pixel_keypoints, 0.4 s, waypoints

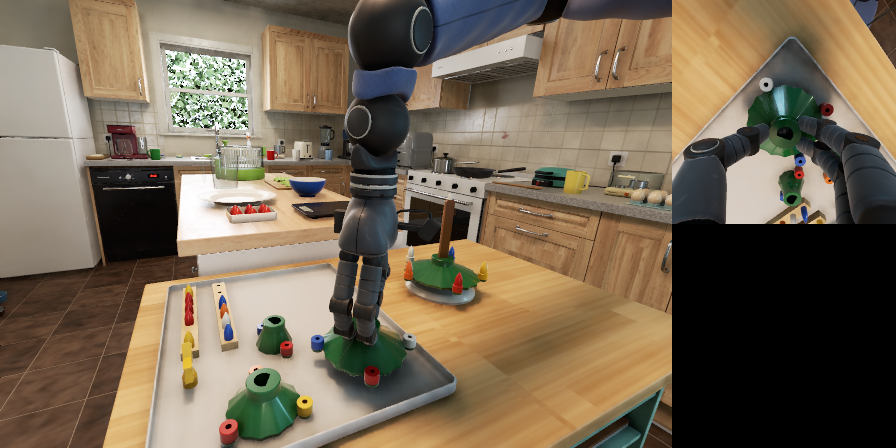R 42 134 443, -3 96 26, -38 23 -89, 34, tips 0 -29 176, 15 27 177, -15 27 178. Base. Camera 318, 3 -96 -26

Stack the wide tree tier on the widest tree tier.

R556419540548534525552549551t500519493i500487496m500485495 B500500500
